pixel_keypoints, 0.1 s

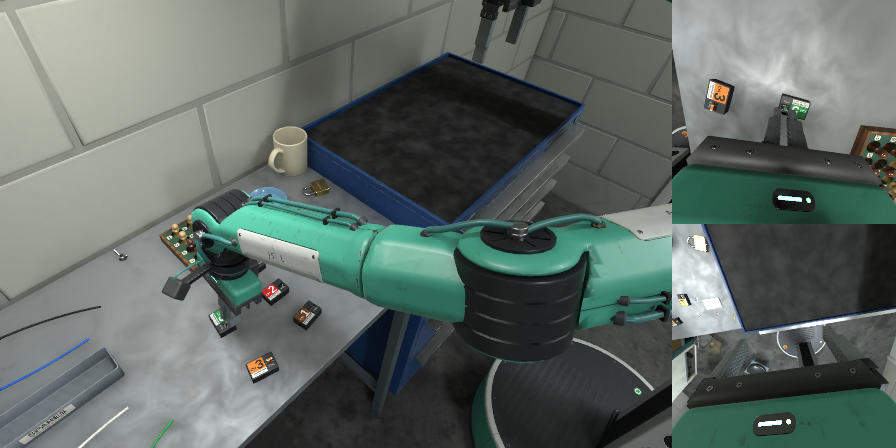R 291 -323 740, -3 69 72, 70 -50 51, 110. L -179 154 693, -14 76 63, -68 -54 50, 10. Camera 1545, 3 -69 -72

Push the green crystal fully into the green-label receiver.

R681130501 L384572496390631506399645509
